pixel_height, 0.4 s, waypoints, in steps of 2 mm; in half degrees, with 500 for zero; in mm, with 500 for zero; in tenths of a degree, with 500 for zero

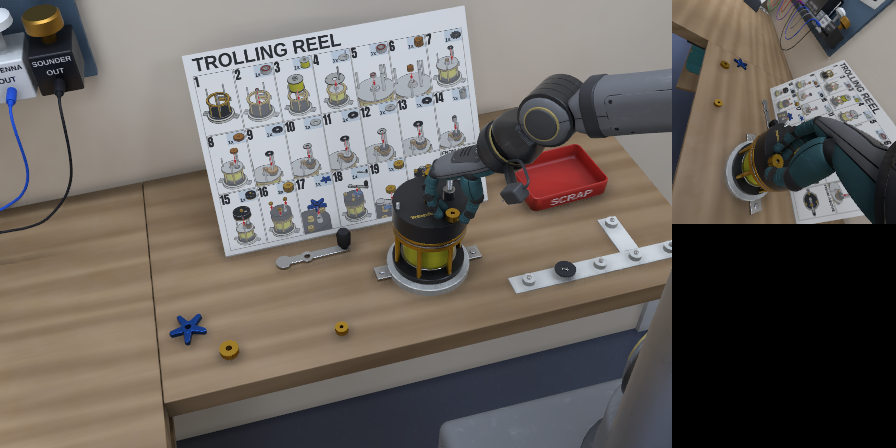R 113 695 713, 1 100 0, -86 1 51, 21, tips 14 23 104, 21 56 105, 6 56 105. Base. Camera 1658, -4 70 71, 100 6 0

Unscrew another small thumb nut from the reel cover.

R451212481500598501501t500499500i499500500m500500500 B500500500
